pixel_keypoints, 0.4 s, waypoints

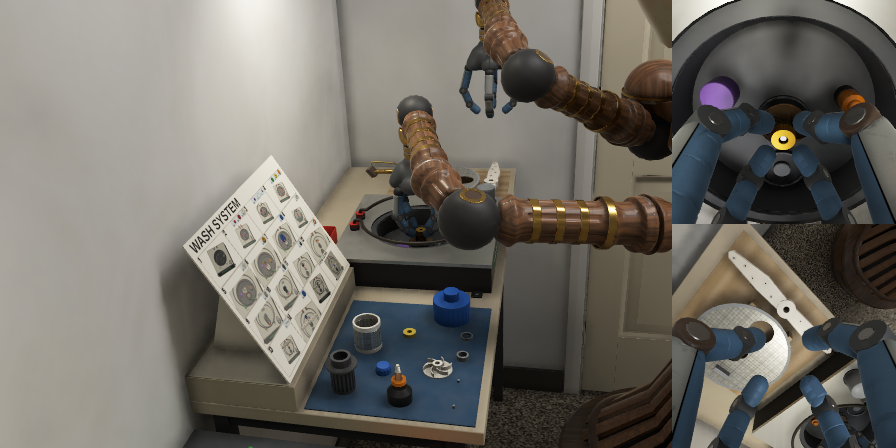R 417 -314 1909, 10 90 42, -26 43 -86, 55, tips 0 -37 179, 37 0 179, 0 38 179, -37 0 179. L 203 7 1707, 10 90 42, -52 -31 79, 32, tips 0 26 179, 26 0 179, 0 -26 179, -26 0 179. Camera 1679, -10 -90 -43

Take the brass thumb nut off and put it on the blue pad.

R653259500654318502652332498t500500500i500500500m500500500r500500500 L580434499579501493587505506t500492500i492500500m500508500r508500500
